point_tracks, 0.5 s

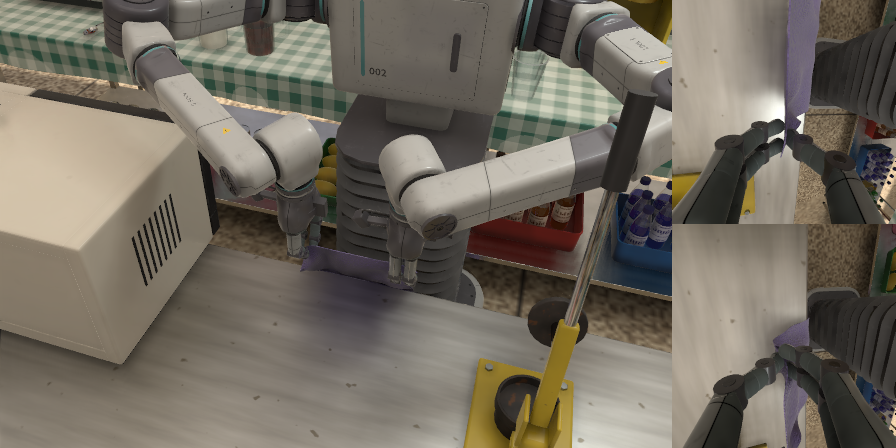R -52 39 1013, 5 62 78, 30 -76 58, 0, tips 0 -7 147, 12 2 146, -12 5 149. L 114 76 973, 6 62 78, 31 -76 58, 0, tips 0 7 146, 12 -8 148, -12 -6 147. Camera 1602, 0 -75 -66
0: (296.7, 199.8, 0.919)
1: (302.0, 250.8, 1.007)
2: (305.9, 241.6, 1.019)
3: (0.000, -0.007, 0.147)
4: (0.012, 0.002, 0.146)
5: (-0.012, 0.005, 0.149)
10: (408.3, 223.8, 0.879)
11: (407.1, 264.7, 0.979)
12: (404.1, 274.6, 0.967)
13: (0.000, 0.007, 0.146)
14: (0.012, -0.008, 0.148)
15: (-0.012, -0.006, 0.147)

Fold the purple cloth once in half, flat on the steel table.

0: (278.9, 258.0, 0.892)
1: (285.2, 306.5, 0.978)
2: (289.4, 296.5, 0.990)
3: (0.000, 0.007, 0.140)
4: (0.012, -0.006, 0.143)
5: (-0.012, -0.008, 0.143)
10: (392.9, 284.7, 0.851)
11: (392.5, 321.9, 0.950)
12: (389.2, 332.9, 0.937)
13: (0.000, -0.007, 0.139)
14: (0.012, 0.005, 0.142)
15: (-0.012, 0.005, 0.142)
